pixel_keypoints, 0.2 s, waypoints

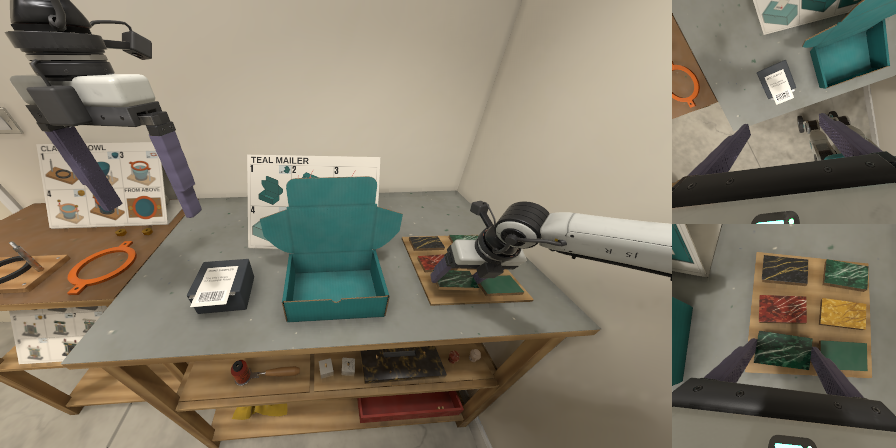R 313 140 600, 2 53 84, 100 1 -3, 99. L -285 -31 352, 0 81 59, 99 8 -11, 128. Base. Head 8 36. Camera 514, 0 -81 -59

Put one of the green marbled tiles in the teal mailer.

R637536452592567460635568461 L268343500 B500500500
